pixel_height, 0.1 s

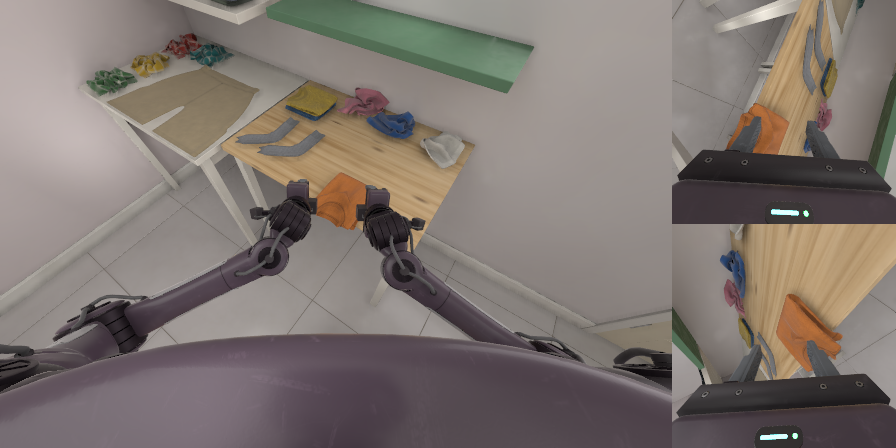R 89 537 405, -5 60 80, -4 80 -60, 64. L -91 538 427, 0 60 80, 5 -80 60, 64. Base. Head 0 58. Camera 680, 0 85 53, 100 0 0

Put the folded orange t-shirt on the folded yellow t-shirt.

R364209136509498507500 L306197135509502504500 B500500500
